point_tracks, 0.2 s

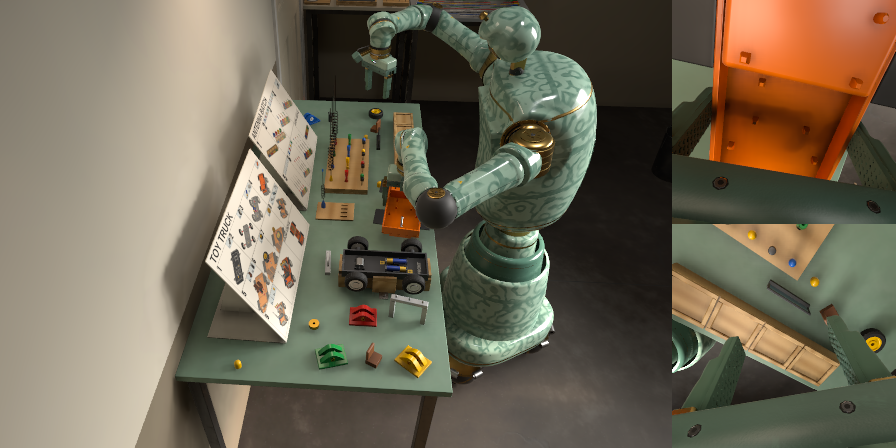R 137 -445 1700, -1 74 67, -67 -50 55, 71. L 201 -60 1506, 0 75 66, 98 13 -14, 103. Base. Camera 1017, 0 -75 -66
0: (378.5, 54.4, 1.620)
1: (386.0, 94.2, 1.675)
2: (366.6, 84.4, 1.725)
10: (407.2, 169.3, 1.427)
11: (424.4, 205.1, 1.498)
12: (382.5, 200.1, 1.515)
base: (0.000, 0.000, 0.000)

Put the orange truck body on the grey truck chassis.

0: (378.6, 54.4, 1.620)
1: (386.1, 94.1, 1.675)
2: (366.7, 84.4, 1.725)
10: (408.1, 154.5, 1.374)
11: (423.2, 195.0, 1.436)
12: (385.4, 184.6, 1.472)
